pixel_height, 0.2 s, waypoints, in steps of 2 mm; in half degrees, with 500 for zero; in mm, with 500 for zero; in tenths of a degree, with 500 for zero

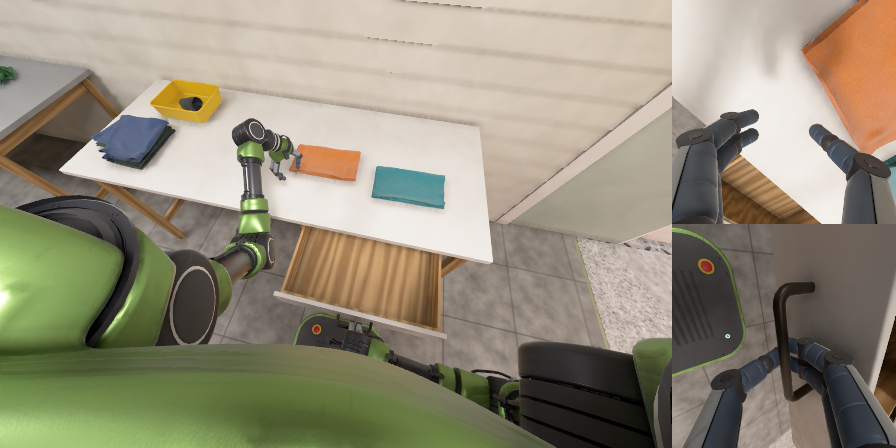R 65 881 56, 13 83 54, 19 -56 81, 0, tips 0 -5 143, 12 4 144, -12 3 145. L -180 668 602, 8 99 6, 80 -10 60, 55, tips 0 37 146, 12 -35 146, -12 -35 146. Base. Camera 1583, 0 88 48, 100 0 0

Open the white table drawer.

R353330353500500500501t500521488i500486492m500486493 L289170458499501501501t500500500i500500500m500500500 B499500500
